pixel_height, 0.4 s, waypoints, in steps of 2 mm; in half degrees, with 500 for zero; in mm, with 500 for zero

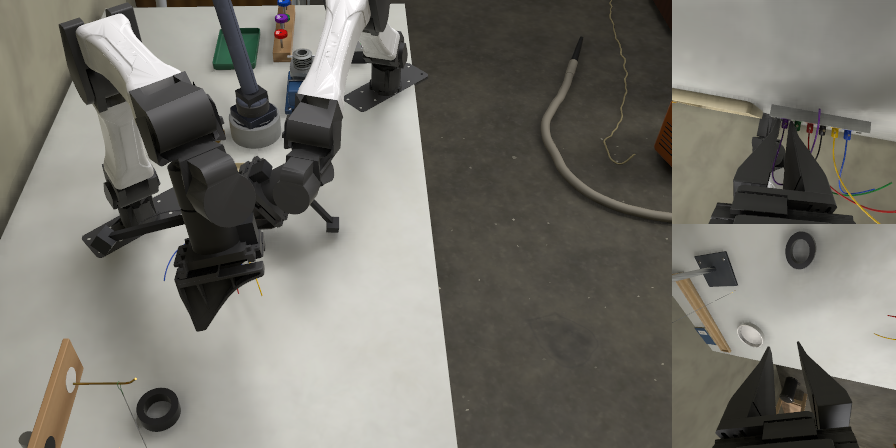R -179 701 532, 17 93 -34, -8 36 93, 34. L -167 875 853, -81 57 10, -11 1 -99, 13. Camera 1701, -1 72 70, 100 2 0

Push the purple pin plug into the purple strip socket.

R200313500500500500500 L275198443488496482500
